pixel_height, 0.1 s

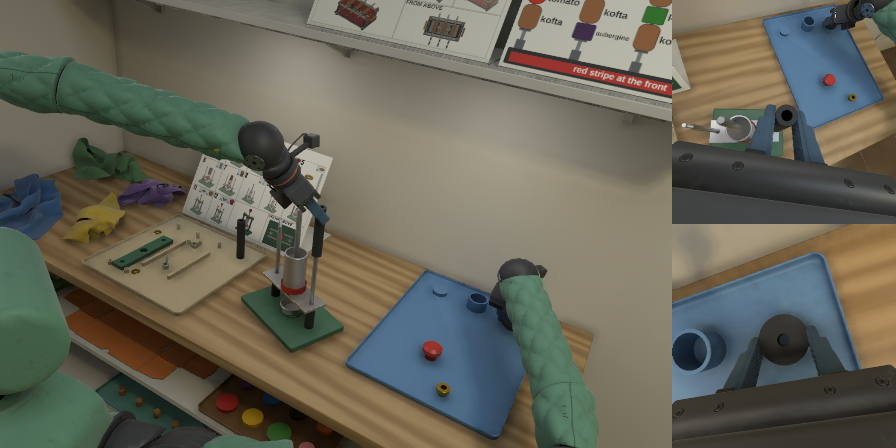R 524 820 1075, 29 87 41, 81 0 -59, 51. L 22 530 993, 57 76 30, 46 0 -89, 21. Base. Camera 843, 5 48 87, 99 -11 0

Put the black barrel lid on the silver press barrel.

R512320023500500500495 L317230274500500500494 B500500500
